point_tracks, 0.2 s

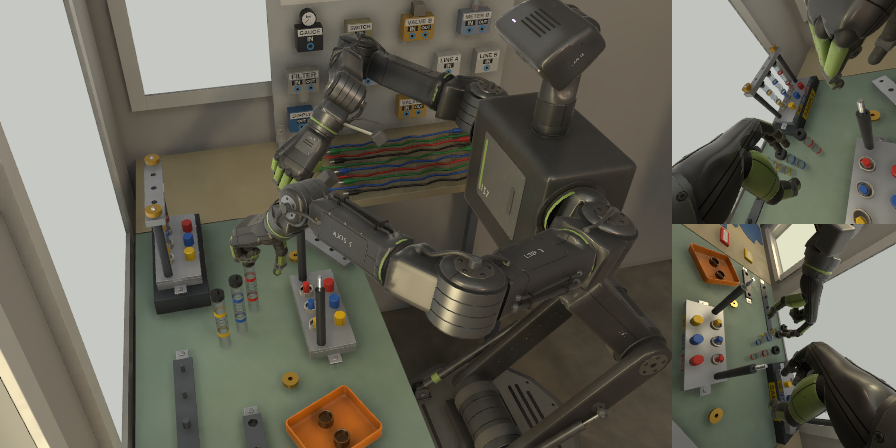R -84 -57 1252, -31 64 70, -51 51 -69, 24, tips 15 20 124, 15 73 125, 7 43 74, -10 40 66, -21 39 59. L -133 70 1157, -2 76 65, 86 34 -37, 47, tips 15 -16 124, 24 -78 125, 6 -78 126, -10 -40 67, -21 -39 60. Base. Camera 959, 0 -78 -63
0: (309.1, 149.5, 1.168)
1: (298.1, 188.6, 1.267)
2: (285.7, 199.3, 1.237)
3: (0.015, 0.020, 0.124)
4: (0.015, 0.073, 0.125)
5: (0.007, 0.043, 0.074)
6: (-0.010, 0.040, 0.066)
7: (-0.021, 0.039, 0.059)
10: (257.4, 210.6, 1.079)
11: (276.8, 268.5, 1.145)
12: (246.3, 255.0, 1.170)
13: (0.015, -0.016, 0.124)
14: (0.024, -0.078, 0.125)
15: (0.006, -0.078, 0.126)
16: (-0.010, -0.040, 0.067)
17: (-0.021, -0.039, 0.060)
base: (0.000, 0.000, 0.000)

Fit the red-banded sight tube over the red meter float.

0: (306.4, 157.3, 1.216)
1: (295.9, 194.3, 1.315)
2: (283.9, 204.7, 1.285)
10: (248.2, 196.0, 1.102)
11: (267.1, 254.1, 1.166)
12: (237.5, 240.9, 1.192)
13: (0.015, -0.015, 0.124)
17: (-0.021, -0.040, 0.059)
